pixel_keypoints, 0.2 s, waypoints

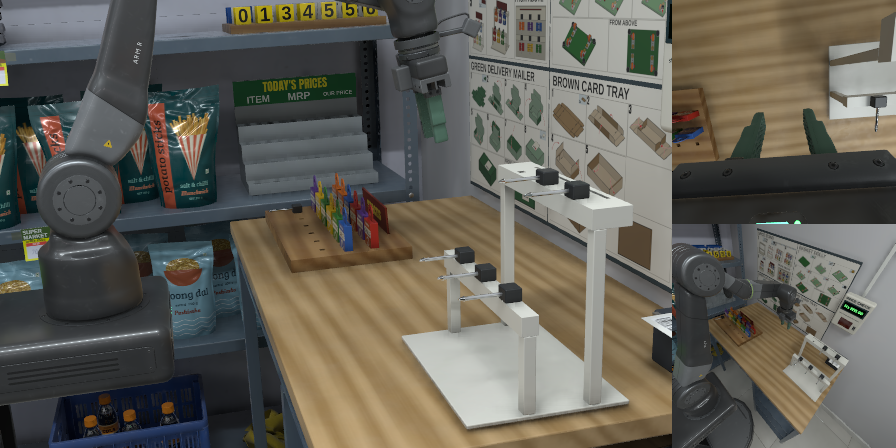R 156 -145 1295, 23 93 30, 20 25 -95, 42. Base. Camera 504, -6 -96 -27

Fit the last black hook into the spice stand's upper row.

R551264572561364568572373572 B500501500
